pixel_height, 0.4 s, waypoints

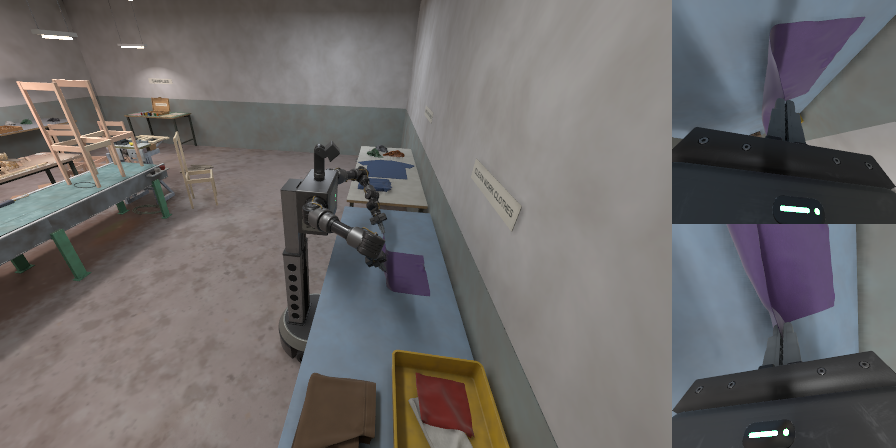R 295 1032 1267, 56 82 14, 83 -54 -13, 2. L 349 1024 1658, 32 67 -67, 83 -54 -14, 1. Base. Camera 1180, 1 50 86, 100 -2 0

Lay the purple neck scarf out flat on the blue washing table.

R365277063503499512498 L367240064505498511499 B500500500
